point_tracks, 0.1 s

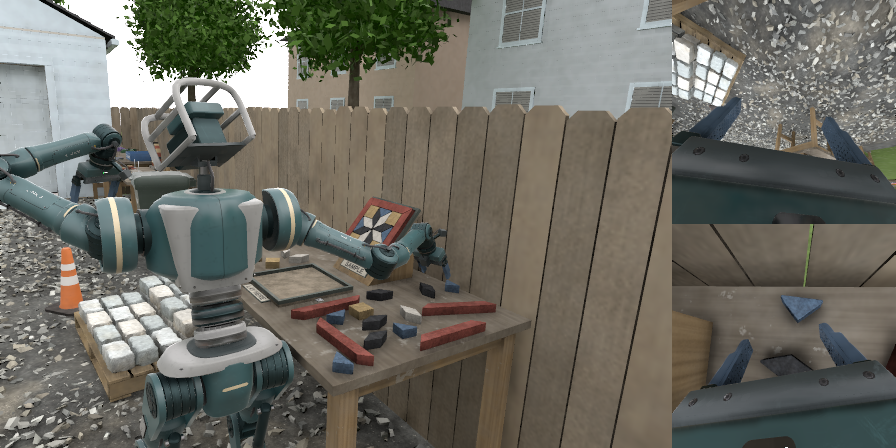R 371 178 1674, 37 73 58, 73 16 -66, 91. L -732 -75 1357, -41 82 40, -47 19 -86, 110. Base. Camera 623, 3 -97 -23
0: (426.6, 248.6, 1.604)
1: (421.8, 267.5, 1.711)
2: (448.0, 274.5, 1.637)
10: (100.1, 163.5, 1.309)
11: (71.2, 201.4, 1.301)
12: (111.6, 195.4, 1.413)
base: (0.000, 0.000, 0.000)

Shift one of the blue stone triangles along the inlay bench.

0: (432.0, 247.9, 1.626)
1: (433.9, 266.2, 1.730)
2: (455.7, 274.3, 1.639)
10: (100.2, 163.5, 1.309)
11: (71.2, 201.4, 1.301)
12: (111.6, 195.4, 1.413)
